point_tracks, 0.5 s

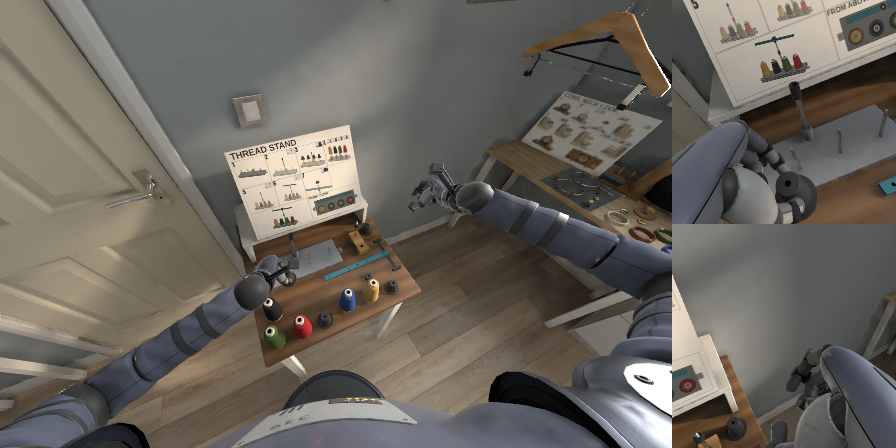R 232 -74 699, -53 33 78, 41 -71 58, 19, tips 17 23 106, 17 70 108, 7 44 74, -10 40 66, -22 39 60. L -157 158 703, 30 47 83, 44 70 -56, 14, tips 16 -26 124, 15 -65 125, 7 -45 63, -10 -41 57, -22 -41 51. Base. Camera 765, 0 -63 -77
0: (444.3, 180.9, 0.605)
1: (408.0, 203.5, 0.687)
2: (410.7, 195.4, 0.710)
3: (0.017, 0.023, 0.106)
4: (0.017, 0.070, 0.108)
5: (0.007, 0.044, 0.074)
6: (-0.010, 0.040, 0.066)
7: (-0.022, 0.039, 0.060)
10: (263.5, 260.5, 0.604)
11: (286.7, 277.9, 0.694)
12: (283.3, 268.9, 0.713)
13: (0.016, -0.026, 0.124)
14: (0.015, -0.065, 0.125)
15: (0.007, -0.045, 0.063)
16: (-0.010, -0.041, 0.057)
17: (-0.022, -0.041, 0.051)
base: (0.000, 0.000, 0.000)

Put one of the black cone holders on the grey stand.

0: (444.2, 180.8, 0.605)
1: (408.0, 203.4, 0.687)
2: (410.7, 195.4, 0.710)
7: (-0.021, 0.039, 0.059)
10: (234.1, 246.7, 0.611)
11: (260.6, 264.0, 0.705)
12: (259.1, 258.9, 0.716)
13: (0.016, -0.037, 0.121)
14: (0.017, -0.054, 0.122)
16: (-0.010, -0.043, 0.056)
17: (-0.022, -0.042, 0.050)
